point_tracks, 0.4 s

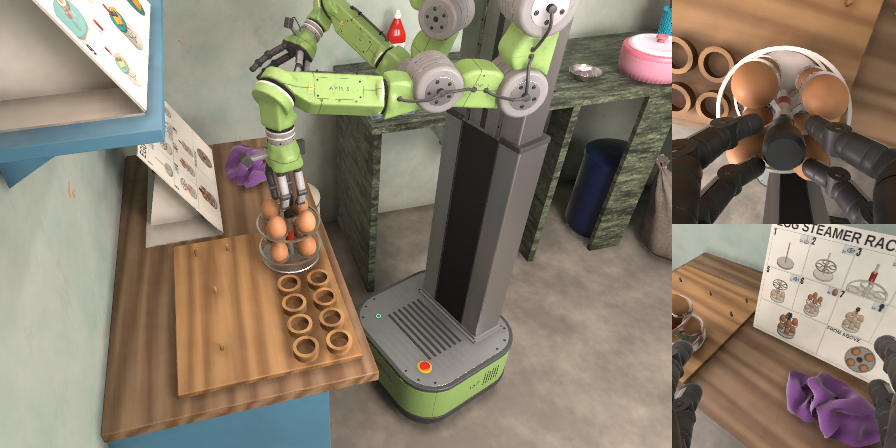R -158 -379 1394, -57 81 -12, -73 -43 53, 126, tips 18 -74 147, 18 74 147, -18 74 147, -18 -74 147. L -109 -58 1170, 1 77 64, -44 -57 70, 29, tips 18 22 146, 18 -22 147, -18 -22 147, -18 22 146. Base. Camera 884, -1 -77 -63
0: (301.1, 43.3, 1.409)
1: (293.9, 86.8, 1.355)
2: (256.7, 70.9, 1.433)
3: (0.018, -0.074, 0.147)
4: (0.018, 0.074, 0.147)
5: (-0.018, 0.074, 0.147)
6: (-0.018, -0.074, 0.147)
10: (281.2, 150.1, 1.093)
11: (281.4, 191.0, 1.187)
12: (289.6, 202.8, 1.153)
13: (0.018, 0.022, 0.146)
14: (0.018, -0.022, 0.147)
15: (-0.018, -0.022, 0.147)
16: (-0.018, 0.022, 0.146)
base: (0.000, 0.000, 0.000)

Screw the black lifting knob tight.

0: (301.2, 43.3, 1.409)
1: (294.0, 86.7, 1.355)
2: (256.8, 70.8, 1.433)
10: (281.4, 149.8, 1.094)
11: (281.6, 192.9, 1.181)
12: (289.4, 200.5, 1.159)
13: (0.018, 0.015, 0.146)
14: (0.018, -0.014, 0.145)
15: (-0.018, -0.014, 0.145)
16: (-0.018, 0.015, 0.146)
